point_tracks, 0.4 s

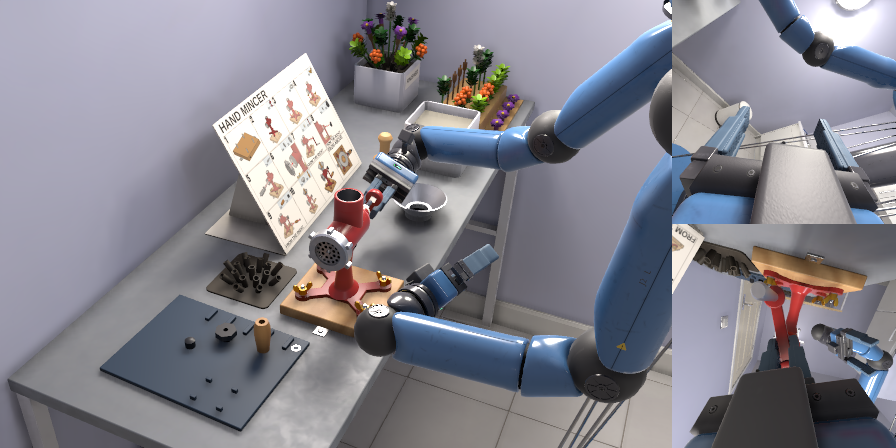R 64 -33 1449, -48 63 -61, 83 55 -8, 17. L 225 75 1237, 72 -37 59, 38 -50 -78, 94. Base. Camera 901, 1 -83 -55
0: (394.8, 169.7, 1.522)
1: (360.2, 200.9, 1.450)
2: (375.9, 211.3, 1.447)
10: (423.5, 299.5, 1.167)
11: (489.0, 252.0, 1.193)
12: (453.3, 282.9, 1.282)
base: (0.000, 0.000, 0.000)

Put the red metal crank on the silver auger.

0: (390.4, 173.6, 1.504)
1: (359.6, 208.6, 1.432)
2: (368.5, 214.1, 1.430)
10: (423.6, 299.4, 1.167)
11: (489.2, 252.0, 1.193)
12: (453.4, 282.9, 1.282)
